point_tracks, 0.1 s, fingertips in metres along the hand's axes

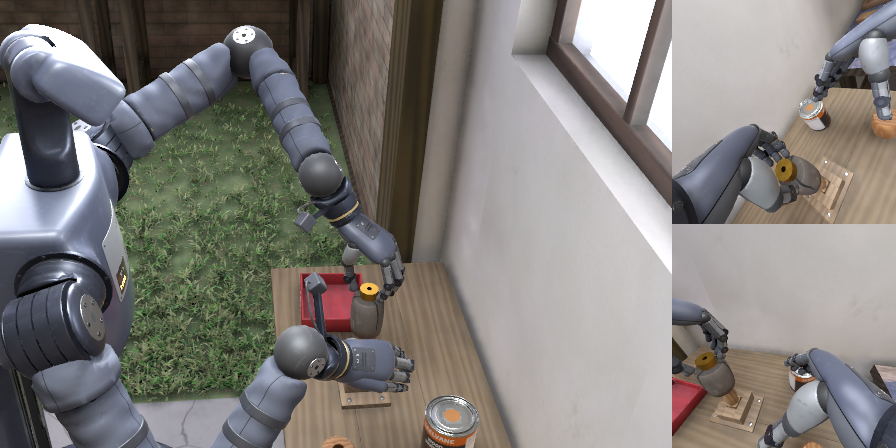R 49 218 1278, -4 29 96, 100 2 4, 96, tips 15 -12 123, 21 106 124, 4 106 125, -13 107 122, -28 104 102. L 55 114 1388, -5 82 57, -92 -26 29, 37, tips 15 -21 124, 21 -73 125, 4 -73 126, -12 -74 122, -28 -75 109. Base. Camera 1117, 4 -82 -57
0: (372.1, 349.3, 1.163)
1: (329.2, 359.2, 1.275)
2: (401.8, 360.4, 1.280)
3 thumb: (0.015, -0.012, 0.123)
4 index: (0.021, 0.106, 0.124)
5 middle: (0.004, 0.106, 0.125)
6 ring: (-0.013, 0.107, 0.122)
7 little: (-0.028, 0.104, 0.102)
10: (372.1, 232.4, 1.319)
11: (351.4, 284.0, 1.396)
12: (382.2, 293.4, 1.380)
13 thumb: (0.015, -0.021, 0.124)
14 index: (0.021, -0.073, 0.125)
15 middle: (0.004, -0.073, 0.126)
16 ring: (-0.012, -0.074, 0.122)
17 little: (-0.028, -0.075, 0.109)
base: (0.000, 0.000, 0.000)

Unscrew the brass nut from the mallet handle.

0: (372.1, 349.6, 1.163)
1: (329.2, 359.5, 1.275)
2: (401.8, 360.6, 1.279)
10: (372.3, 231.3, 1.320)
11: (354.3, 280.7, 1.403)
12: (380.1, 295.2, 1.374)
